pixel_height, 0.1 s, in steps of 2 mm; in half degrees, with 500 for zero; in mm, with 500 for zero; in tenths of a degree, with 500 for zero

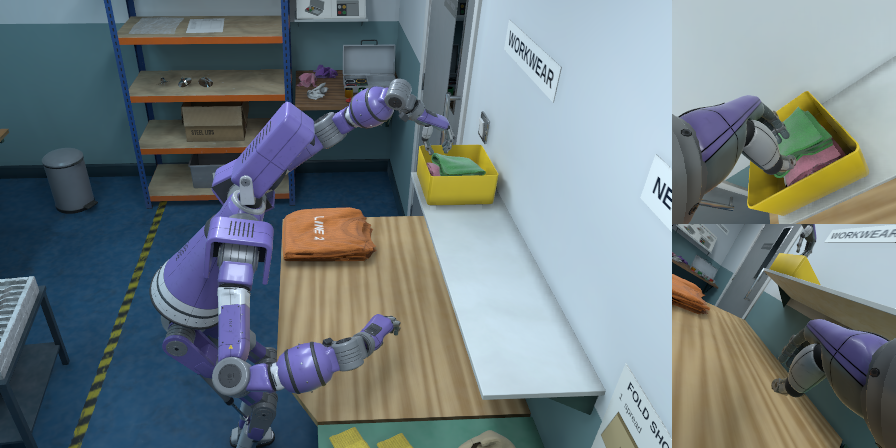R 143 1189 1202, 34 82 46, 49 -57 66, 28, tips 15 25 125, 21 69 125, 4 68 125, -13 69 122. L 322 824 1635, 16 99 1, -99 16 -5, 29, tips 15 -25 124, 21 -68 125, 4 -68 125, -13 -69 121. Base. Camera 2141, 0 56 83, 100 -1 0

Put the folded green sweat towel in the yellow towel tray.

R383334476500500500501t500500500m500501500r500500500 L436146664500500498501t500500500i500500500m500500500r500500500
